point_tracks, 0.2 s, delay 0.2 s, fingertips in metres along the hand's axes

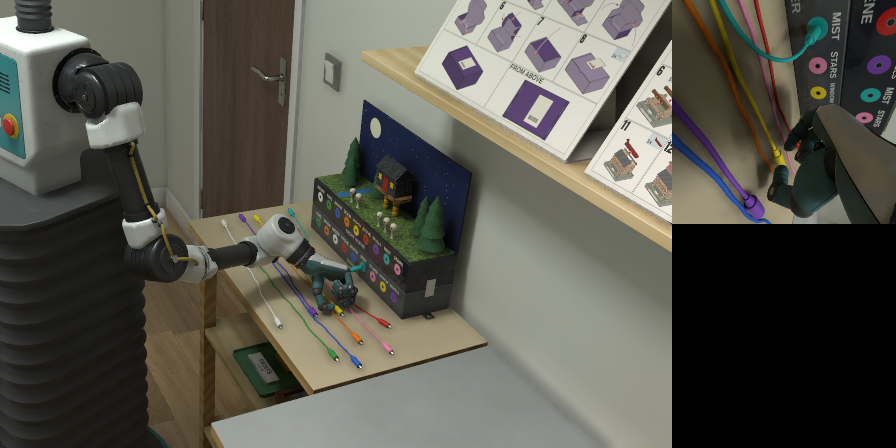R 10 194 1883, 27 94 -19, 88 -16 45, 9, tips 18 30 106, 18 64 107, 6 43 74, -10 40 66, -21 39 59. Base. Camera 1067, 8 -88 -47
0: (325.1, 258.7, 1.906)
1: (333.7, 311.2, 1.877)
2: (345.0, 308.5, 1.890)
3 thumb: (0.018, 0.030, 0.106)
4 index: (0.018, 0.064, 0.107)
5 middle: (0.006, 0.043, 0.074)
6 ring: (-0.010, 0.040, 0.066)
7 little: (-0.021, 0.039, 0.059)
base: (0.000, 0.000, 0.000)

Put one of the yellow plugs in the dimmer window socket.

0: (326.8, 259.5, 1.910)
1: (335.9, 311.7, 1.882)
2: (346.1, 309.3, 1.894)
4 index: (0.018, 0.063, 0.108)
5 middle: (0.006, 0.043, 0.075)
6 ring: (-0.010, 0.040, 0.067)
7 little: (-0.022, 0.039, 0.059)
